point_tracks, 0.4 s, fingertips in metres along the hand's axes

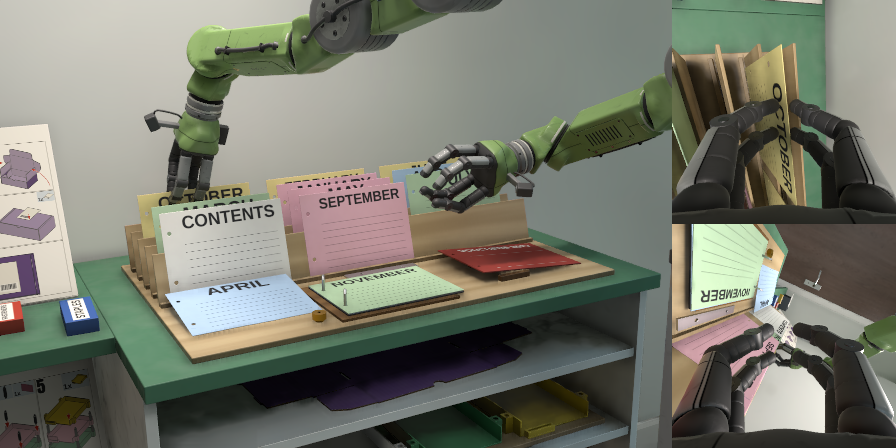R 160 -60 1314, -89 31 -34, -1 -75 -66, 20, tips 18 -18 147, 18 18 146, -18 18 147, -18 -18 147. L -263 -52 1393, -29 86 41, -31 -49 81, 10, tips 19 13 146, 18 -13 147, -18 -14 146, -18 14 146. Base. Camera 1257, -3 -97 -25
0: (493.7, 164.8, 1.355)
1: (432.5, 195.6, 1.327)
2: (434.1, 176.5, 1.300)
3 thumb: (0.018, -0.018, 0.147)
4 index: (0.018, 0.018, 0.146)
5 middle: (-0.018, 0.018, 0.147)
6 ring: (-0.018, -0.018, 0.147)
10: (197.5, 129.2, 1.344)
11: (181.0, 188.7, 1.406)
12: (183.7, 196.8, 1.381)
13 thumb: (0.019, 0.013, 0.146)
14 index: (0.018, -0.013, 0.147)
15 middle: (-0.018, -0.014, 0.146)
16 ring: (-0.018, 0.014, 0.146)
base: (0.000, 0.000, 0.000)

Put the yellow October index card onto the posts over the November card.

0: (493.5, 163.7, 1.355)
1: (430.4, 192.2, 1.330)
2: (435.2, 176.2, 1.298)
4 index: (0.018, 0.019, 0.147)
6 ring: (-0.018, -0.018, 0.146)
10: (198.6, 131.1, 1.339)
11: (182.5, 192.1, 1.397)
12: (184.3, 197.5, 1.381)
13 thumb: (0.019, 0.007, 0.146)
14 index: (0.018, -0.006, 0.147)
15 middle: (-0.018, -0.008, 0.146)
16 ring: (-0.018, 0.008, 0.146)
